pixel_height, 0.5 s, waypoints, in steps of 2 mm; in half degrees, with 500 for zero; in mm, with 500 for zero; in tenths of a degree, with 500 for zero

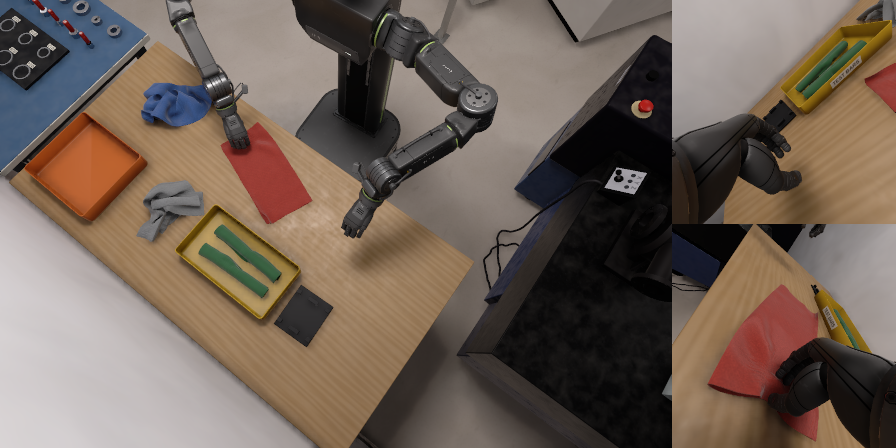R -309 1261 667, 0 100 0, 41 0 -91, 20, tips 12 22 105, 18 55 106, 3 53 105, -11 53 102, -23 55 92. L 45 1124 336, 0 100 0, 62 0 78, 27, tips 13 -20 104, 17 -59 106, 3 -59 105, -11 -59 102, -23 -61 92. Base. Camera 2095, 0 96 28, 100 0 0

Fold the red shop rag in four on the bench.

R244139415500500500480t502515496i499489498m500494498r500492500l500492500 L352222485500500500501t500500500r500500500 B500500500
